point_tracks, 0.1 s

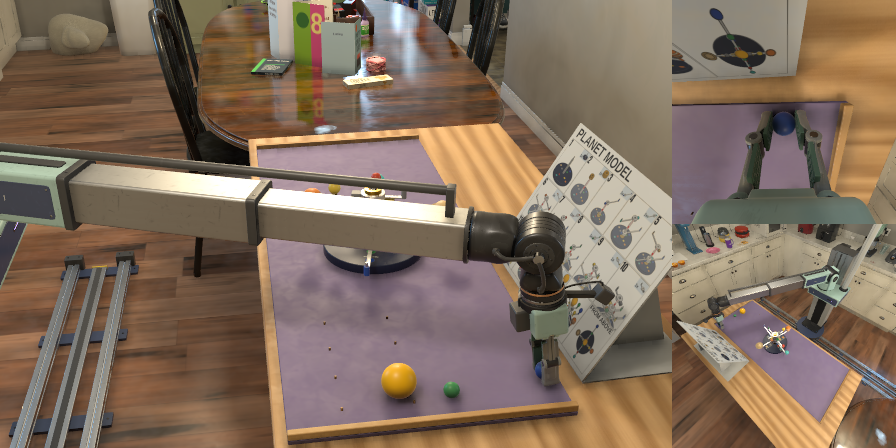R 325 224 1262, 16 86 48, 14 46 -88, 27. Camera 819, -2 -88 -47
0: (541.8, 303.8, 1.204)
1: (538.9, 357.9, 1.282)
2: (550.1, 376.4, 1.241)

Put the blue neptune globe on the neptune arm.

0: (541.4, 299.2, 1.202)
1: (541.6, 358.8, 1.268)
2: (546.4, 366.7, 1.250)
